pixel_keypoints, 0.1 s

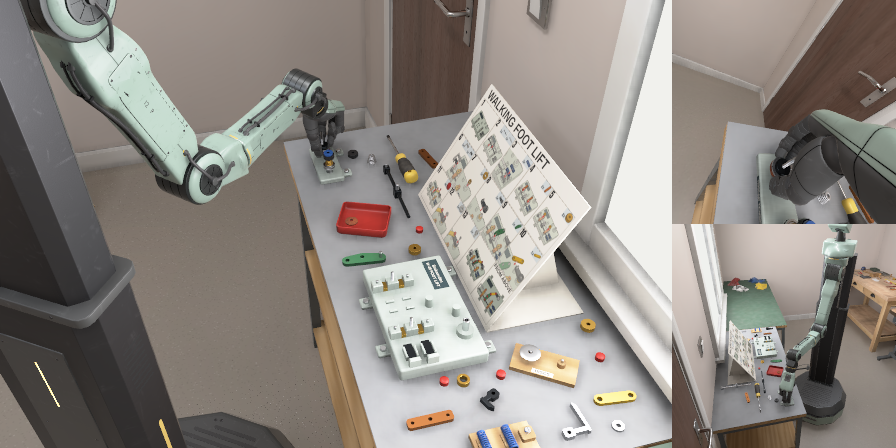R -34 -195 1662, 6 74 67, 35 -64 69, 29, tips 19 32 149, 31 79 150, 8 80 150, -13 48 74. Base. Camera 965, -5 -76 -65

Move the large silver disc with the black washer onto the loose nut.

R482317500483386503488374497t501506499i499497500m500497499r500501498 B500500500
